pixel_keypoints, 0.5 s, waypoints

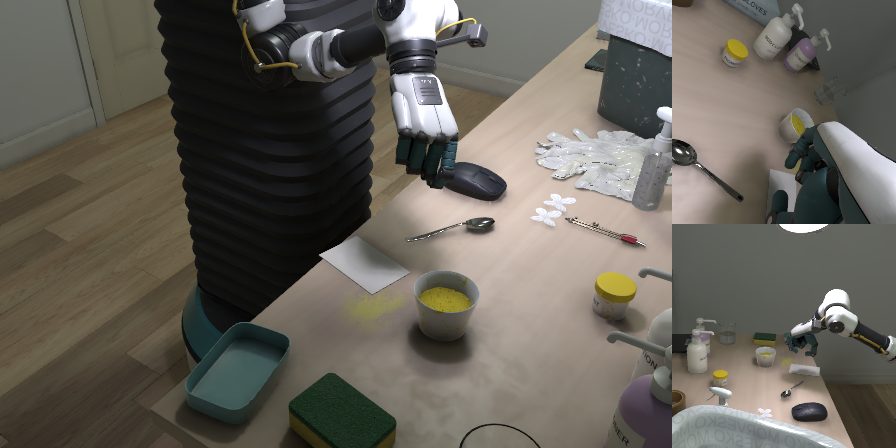R 114 -59 862, -13 83 54, 32 55 -77, 14, tips 17 26 106, 17 67 108, 6 43 74, -10 40 66, -21 39 60. Camera 546, 0 -82 -57

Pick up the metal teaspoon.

R614297499596405514607429513t500500500i500499500m500500500r500500501l500500500
